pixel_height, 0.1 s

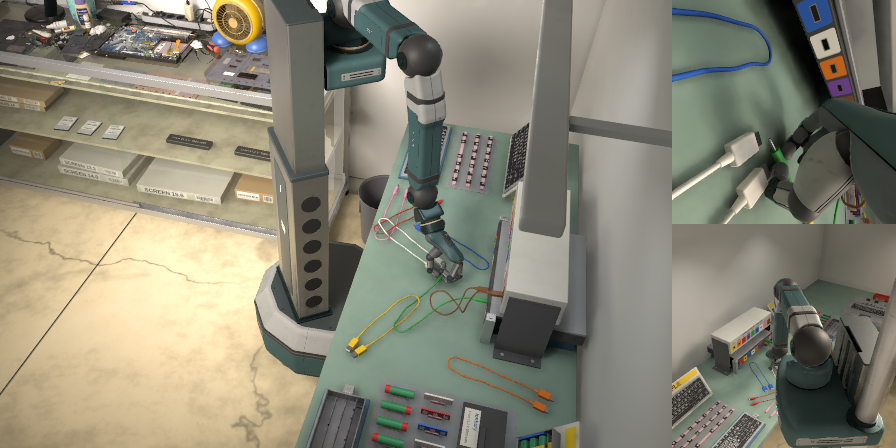R 277 1256 1098, -24 90 -36, 83 0 -56, 0, tips 18 35 106, 19 56 107, 6 44 66. Base. Camera 1255, 0 69 72, 100 0 0

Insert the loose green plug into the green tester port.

R440281000505506496499t500503499i500497499m500500500 B500500500
